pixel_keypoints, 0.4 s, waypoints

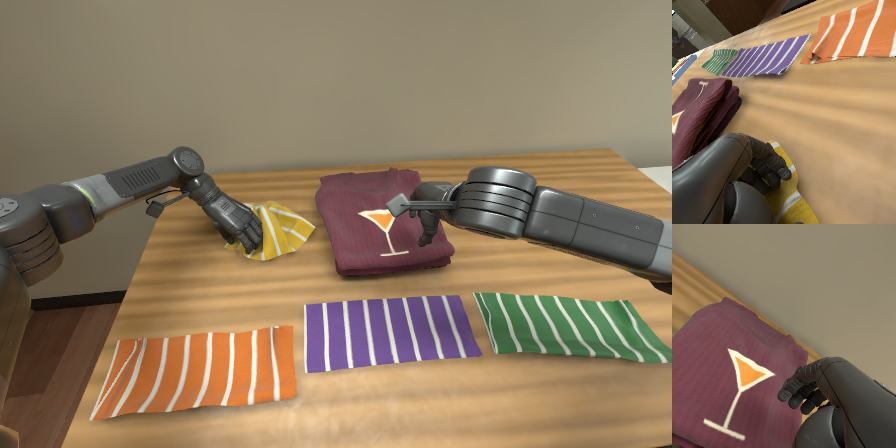R 161 4 531, -1 58 82, -1 -82 58, 52, tips 15 13 124, 21 80 126, 4 80 125, -12 81 122, -28 83 109. L -243 52 694, 0 65 76, -90 -33 28, 42, tips 15 -18 124, 21 -76 125, 4 -75 125, -12 -75 122, -28 -77 109. Base. Head 0 46. Camera 1373, 1 -66 -75

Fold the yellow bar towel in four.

R601437501t500500500i500500500m500500500r500500500l500500500 L392483502398527499414537504t501494500i500506500m500508500r500508500l500508500 B500500500
